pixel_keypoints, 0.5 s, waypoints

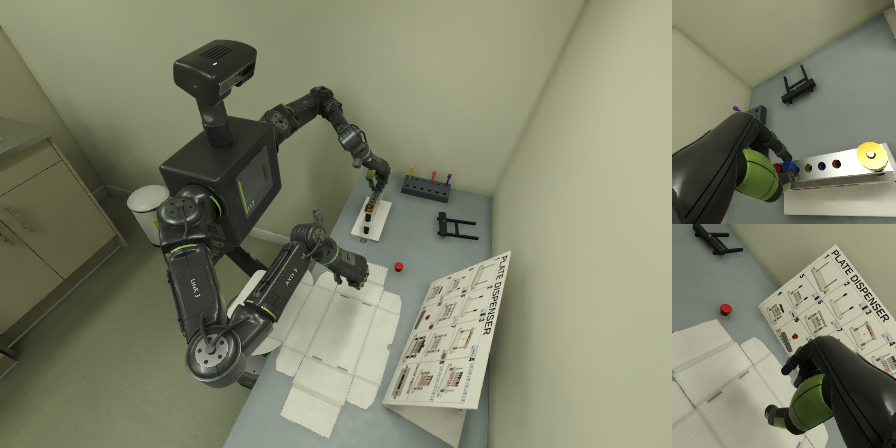R 41 155 859, -1 69 72, 100 0 2, 28, tips 15 17 124, 15 76 125, 6 43 74, -10 40 66, -21 39 59. L 154 -135 1161, 2 69 72, -100 1 1, 4, tips 15 -32 124, 16 -57 126, 6 -45 63, -10 -42 56, -22 -42 51. Base. Camera 897, 1 -70 -72

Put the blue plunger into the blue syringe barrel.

R516542500507583500521583500t500499500i500501500m500500500r500500500l500500499 L544398491536439492546439492t500510500i499486499m500500502r500500503l501502503 B500500500
